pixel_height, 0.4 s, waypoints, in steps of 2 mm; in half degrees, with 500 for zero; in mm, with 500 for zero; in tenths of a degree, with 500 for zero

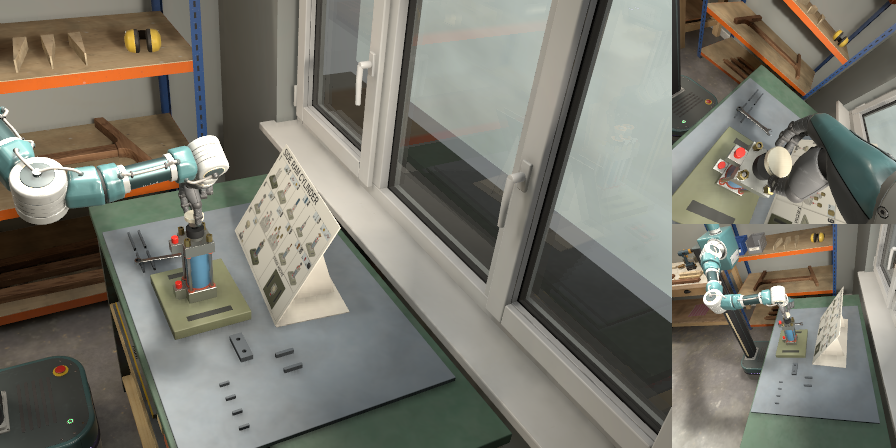R -277 869 1308, 3 100 1, -44 1 90, 39, tips 15 18 124, 26 71 126, 8 72 125, -10 43 56, -22 42 51. Base. Camera 1920, 3 56 83, 100 -6 0

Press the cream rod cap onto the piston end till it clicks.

R192198545500500500516t500492500i499511500m499511500r500498504l500499503 B500500500
